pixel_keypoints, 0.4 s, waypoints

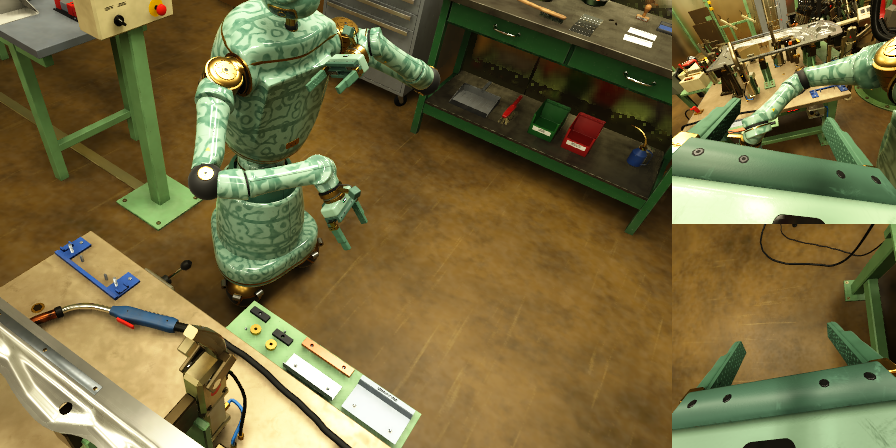R 52 23 1425, 46 79 42, -42 60 -68, 110. L -29 -363 1351, -61 69 -37, -68 -23 70, 110. Base. Camera 1824, 11 -70 -70

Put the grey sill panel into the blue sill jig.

R498459500 L515256500 B533503485
